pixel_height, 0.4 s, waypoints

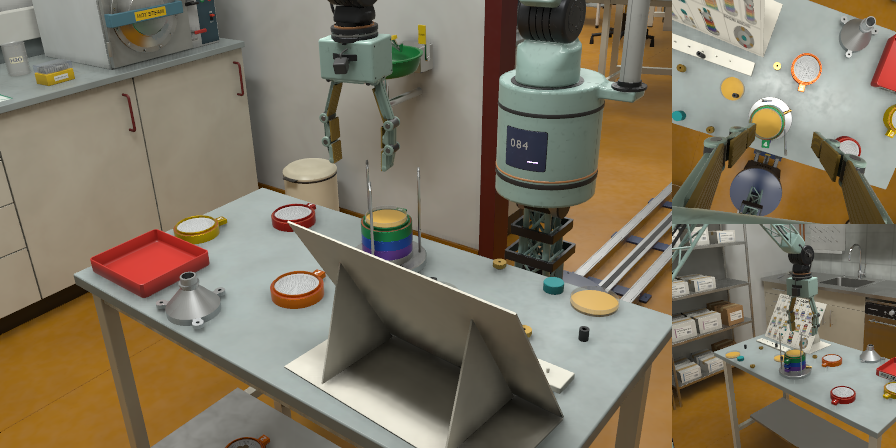R 17 515 1373, 0 100 -1, -85 0 52, 108. Base. Camera 756, -3 44 90, 100 6 0

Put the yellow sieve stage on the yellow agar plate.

R308168199501511500501
